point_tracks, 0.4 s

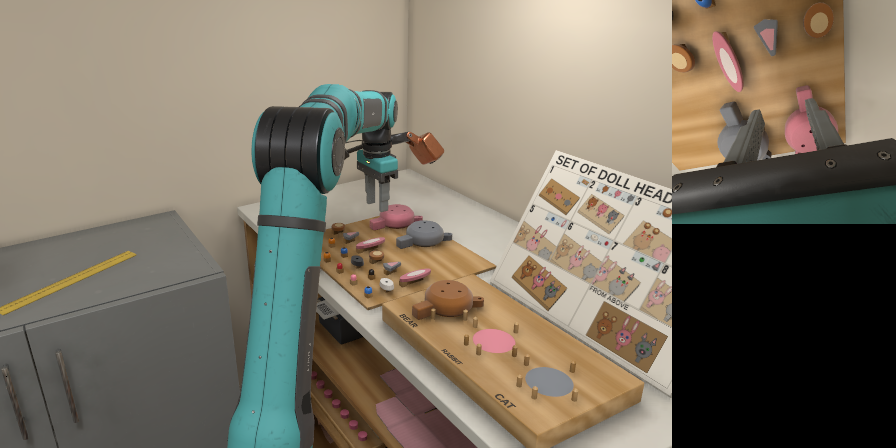R 99 -52 1496, 4 91 41, -47 -35 81, 48. Base. Camera 666, -3 -91 -41
0: (375.8, 153.5, 1.447)
1: (383.9, 206.0, 1.469)
2: (368.9, 197.0, 1.524)
base: (0.000, 0.000, 0.000)

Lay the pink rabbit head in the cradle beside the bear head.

0: (372.8, 152.5, 1.486)
1: (380.7, 203.6, 1.508)
2: (366.2, 194.7, 1.563)
